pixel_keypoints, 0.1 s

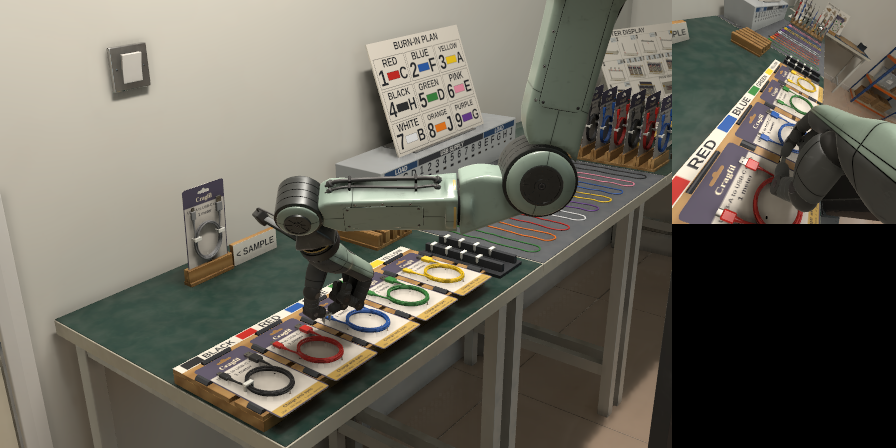R -11 158 1323, -15 92 37, 73 -15 67, 5, tips 23 37 129, 25 67 132, 8 54 76, -14 51 68. Base. Camera 679, -4 -93 -37

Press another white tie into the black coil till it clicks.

R482559467468658470478653468t501508497i501491495m500500500r500500500 B500500500
